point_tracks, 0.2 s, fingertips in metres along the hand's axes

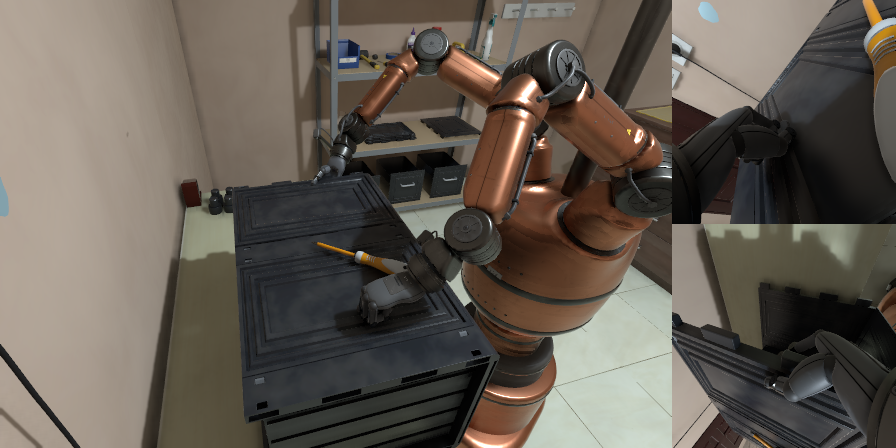R -58 -96 964, -50 50 -70, -2 80 59, 13, tips 13 21 104, 18 47 106, 4 47 105, -10 47 103. L 57 163 601, -21 82 53, 94 3 33, 0, tips 29 -56 84, 17 -36 53, 5 -33 54, -8 -32 49. Camera 788, 1 -81 -59
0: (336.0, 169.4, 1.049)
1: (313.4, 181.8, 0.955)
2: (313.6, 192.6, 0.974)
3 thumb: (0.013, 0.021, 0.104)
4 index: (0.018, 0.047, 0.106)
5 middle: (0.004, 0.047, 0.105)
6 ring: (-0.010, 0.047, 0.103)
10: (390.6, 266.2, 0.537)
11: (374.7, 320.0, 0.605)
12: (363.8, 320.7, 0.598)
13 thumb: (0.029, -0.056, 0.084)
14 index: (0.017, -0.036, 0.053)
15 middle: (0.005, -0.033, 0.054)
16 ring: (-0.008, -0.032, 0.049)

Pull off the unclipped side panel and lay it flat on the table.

0: (335.2, 168.6, 1.056)
1: (312.7, 182.9, 0.966)
2: (312.8, 189.4, 0.978)
3 thumb: (0.020, 0.066, 0.076)
4 index: (0.016, 0.027, 0.095)
5 middle: (0.004, 0.036, 0.100)
6 ring: (-0.009, 0.035, 0.097)
10: (389.7, 268.8, 0.541)
11: (374.6, 322.5, 0.607)
12: (363.7, 323.2, 0.601)
13 thumb: (0.026, -0.048, 0.090)
16 ring: (-0.008, -0.032, 0.050)
